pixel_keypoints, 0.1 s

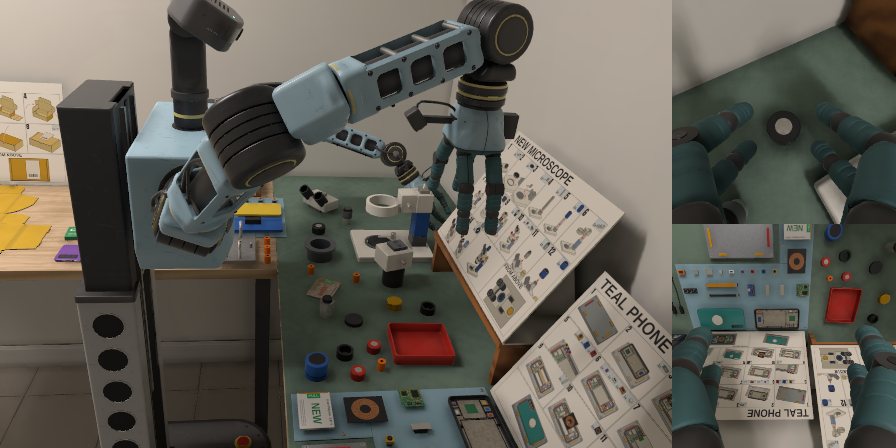R 167 -30 749, -7 89 46, -12 -46 88, 112, tips 19 -66 131, 19 66 131, -19 66 131, -19 -66 131. L 290 -17 1560, 60 79 10, -38 39 -84, 49, tips 19 33 131, 19 -32 130, -19 -32 131, -19 32 131. Base. Camera 1530, 7 -89 -46

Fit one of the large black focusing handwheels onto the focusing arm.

R640336500639499500608437500 L582450501604509499609492503t500502500i500497500m500497500r500503500 B500500500
